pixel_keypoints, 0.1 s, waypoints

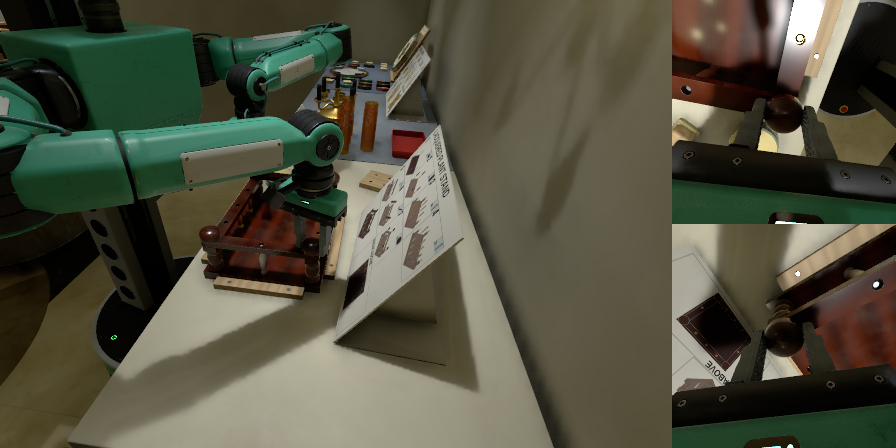R -45 38 636, -5 81 58, -89 -30 35, 38. L -208 -145 875, -5 81 59, -100 -9 3, 38. Base. Camera 514, 5 -81 -58

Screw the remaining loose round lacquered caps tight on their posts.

R476446500476534503474524497 L415347500417412507421417493 B500500500
